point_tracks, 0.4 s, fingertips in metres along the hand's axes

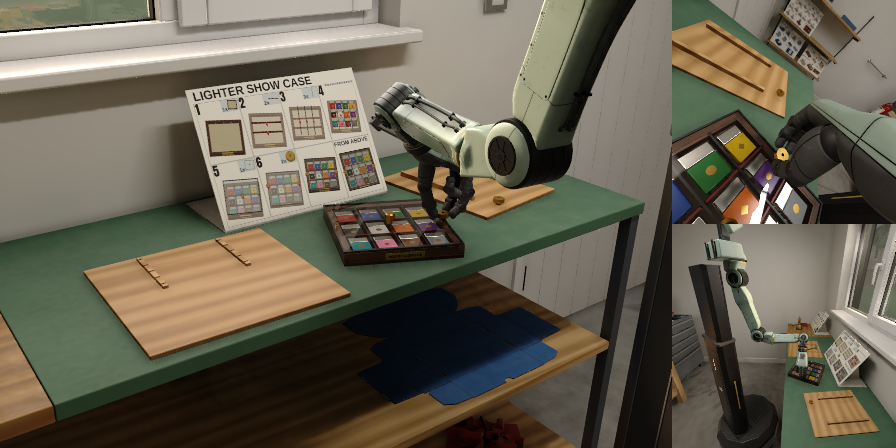R 214 -29 1522, 0 92 39, 90 -17 41, 20, tips 20 38 148, 31 76 149, 8 77 149, -13 52 67. Base. Camera 629, 1 -92 -40
0: (444.1, 151.7, 1.475)
1: (432.4, 210.2, 1.514)
2: (448.8, 207.0, 1.530)
3 thumb: (0.020, 0.038, 0.148)
4 index: (0.031, 0.076, 0.149)
5 middle: (0.008, 0.077, 0.149)
6 ring: (-0.013, 0.052, 0.067)
base: (0.000, 0.000, 0.000)

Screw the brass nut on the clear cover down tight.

0: (444.9, 152.1, 1.474)
1: (437.6, 212.2, 1.505)
2: (444.8, 205.4, 1.538)
3 thumb: (0.020, 0.037, 0.148)
4 index: (0.031, 0.077, 0.149)
